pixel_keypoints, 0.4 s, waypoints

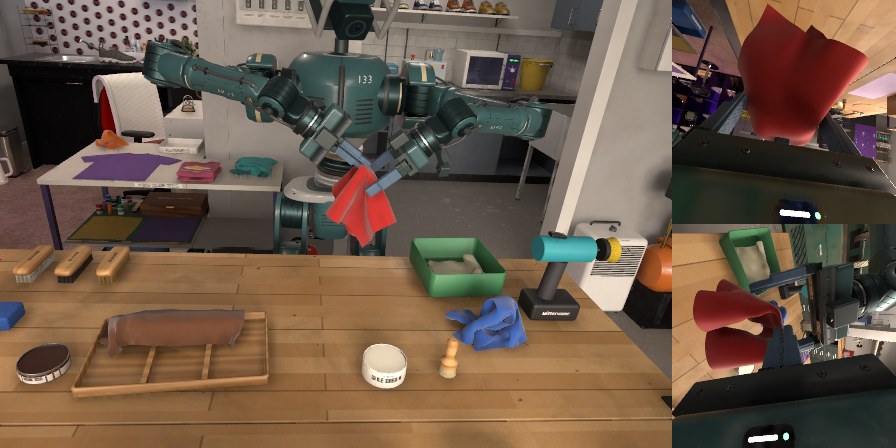R 54 -122 926, 78 56 28, 63 -71 -31, 2. L 70 -90 946, -79 56 24, 2 43 -90, 100. Base. Camera 604, 6 -90 -43

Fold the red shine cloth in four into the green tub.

R479353500523413499528404501 L581381500 B500500500
